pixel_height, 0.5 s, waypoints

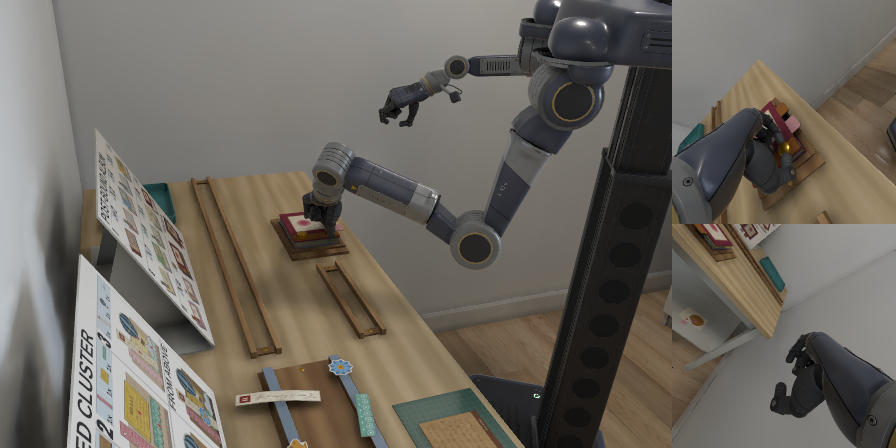R 183 498 1656, -28 93 24, -93 -20 -32, 20, tips 16 23 106, 17 72 107, 6 44 74, -10 40 66, -21 39 59. L 8 608 1178, 0 100 0, 17 0 -99, 7, tips 18 -30 107, 18 -61 108, 7 -44 66, -10 -41 58, -21 -40 53. Base. Camera 639, 2 44 90, 100 -4 0

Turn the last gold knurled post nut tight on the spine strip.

R391125141500500500499t500500500i500500500m500500500r500500500l500499500 L327234030499561500493t502482491i504517489m500499497r500500498l500499499 B500500500
